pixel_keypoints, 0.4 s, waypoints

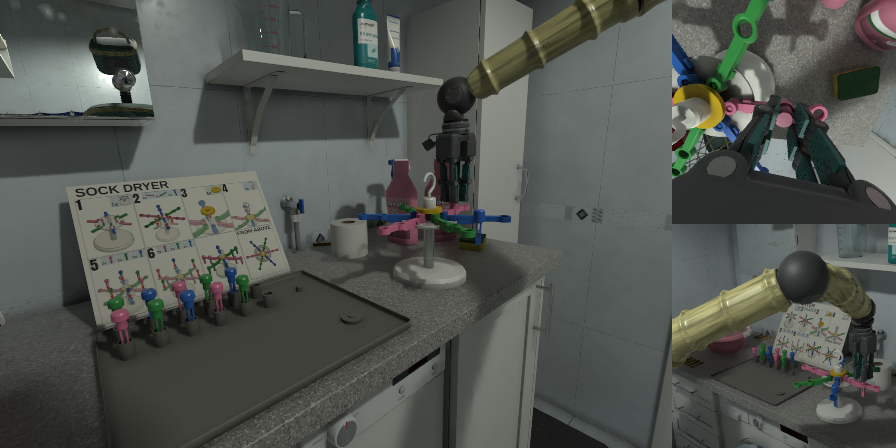R 296 -74 823, 6 97 23, 87 -17 47, 20. Base. Camera 307, -5 -97 -22

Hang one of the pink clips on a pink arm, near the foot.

R617390503614463509619462497 B500500500
